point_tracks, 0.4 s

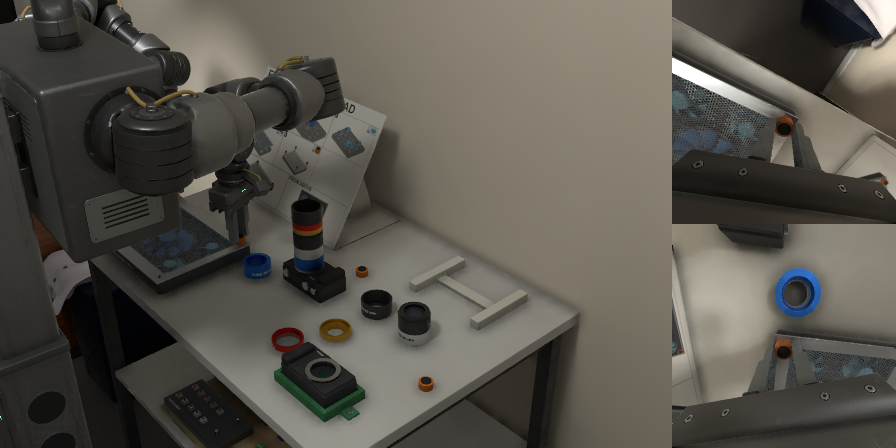R -200 19 1715, 3 86 50, -50 45 -74, 23. L -370 -78 1896, 3 86 50, 59 -42 69, 23. Base. Camera 929, -3 -87 -50
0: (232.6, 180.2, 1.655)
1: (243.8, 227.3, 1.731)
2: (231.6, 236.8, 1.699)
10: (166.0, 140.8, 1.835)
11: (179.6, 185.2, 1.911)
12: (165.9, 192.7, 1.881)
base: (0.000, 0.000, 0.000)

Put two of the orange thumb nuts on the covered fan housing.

0: (232.8, 180.8, 1.655)
1: (242.8, 232.4, 1.715)
2: (233.1, 232.8, 1.715)
10: (164.8, 141.7, 1.835)
11: (176.2, 189.9, 1.894)
12: (167.4, 189.8, 1.895)
